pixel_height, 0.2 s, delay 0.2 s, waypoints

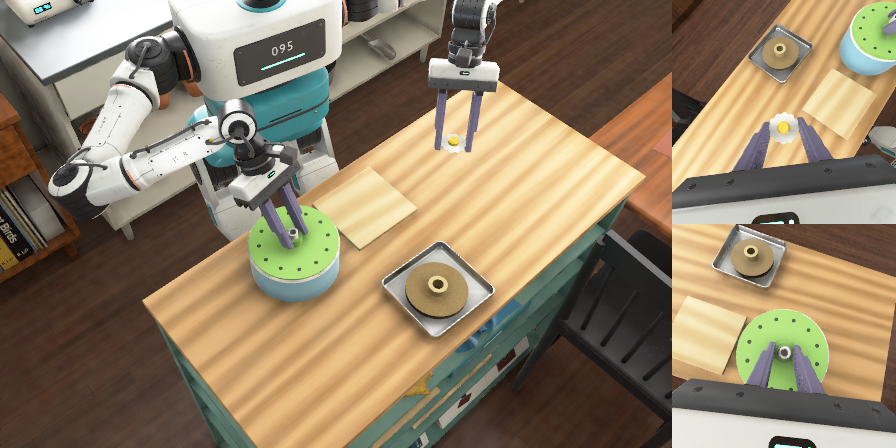R -79 974 698, 33 91 -26, -62 1 -78, 32. L 241 921 890, -4 91 -42, -99 0 10, 50. Base. Camera 1078, 0 80 60, 100 0 0

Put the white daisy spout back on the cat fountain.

R293235101499500501534 L452143156500500500490 B499500500
